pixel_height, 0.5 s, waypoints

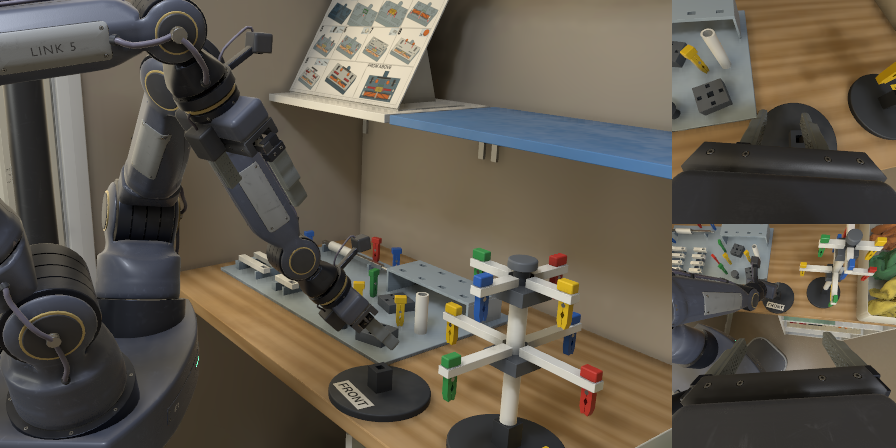R -86 193 839, 38 83 40, 72 0 -69, 110. L 86 504 1094, 66 71 27, 37 1 -93, 48. Base. Camera 597, 0 28 96, 100 -2 0

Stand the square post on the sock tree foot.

R261183405500500500500 L388301105492550554497 B500500500
